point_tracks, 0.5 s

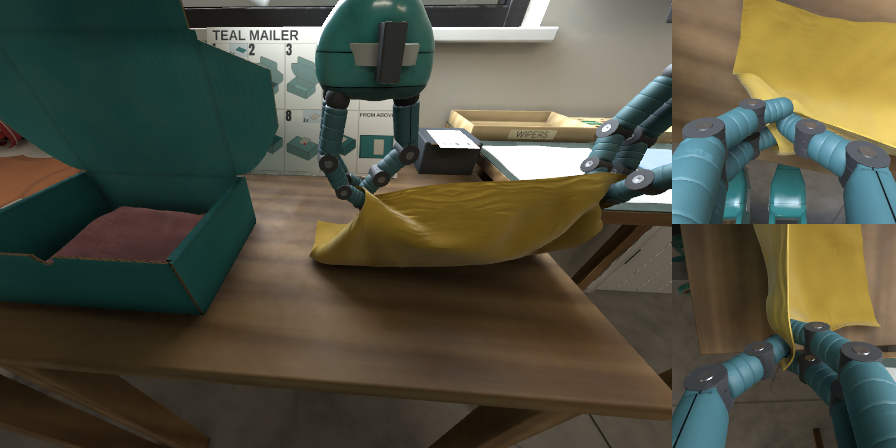R 265 -36 219, -26 75 60, 8 -61 79, 0, tips 0 -4 145, 12 5 147, -12 1 146. L 29 -38 249, -1 79 62, 99 -8 11, 0, tips 0 3 142, 12 -2 143, -12 -7 146. Base. Head -12 38. Camera 241, 0 -79 -61
0: (806.9, 21.6, 0.147)
1: (627.3, 189.7, 0.211)
2: (608.5, 179.6, 0.227)
3: (0.000, -0.004, 0.145)
4: (0.012, 0.005, 0.147)
5: (-0.012, 0.001, 0.146)
10: (375.0, 45.5, 0.174)
11: (371.4, 186.6, 0.250)
12: (353.0, 187.7, 0.248)
13: (0.000, 0.003, 0.142)
14: (0.012, -0.002, 0.143)
15: (-0.012, -0.007, 0.146)
base: (0.000, 0.000, 0.000)
head: (-0.210, 0.662)

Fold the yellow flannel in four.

0: (839.8, 55.9, 0.136)
1: (639.4, 222.4, 0.200)
2: (618.7, 209.4, 0.216)
3: (0.000, 0.018, 0.132)
4: (0.012, -0.014, 0.138)
5: (-0.012, -0.017, 0.137)
10: (372.6, 74.7, 0.163)
11: (369.9, 214.2, 0.237)
12: (350.2, 214.3, 0.237)
13: (0.000, -0.011, 0.134)
14: (0.012, 0.008, 0.138)
15: (-0.012, 0.008, 0.138)
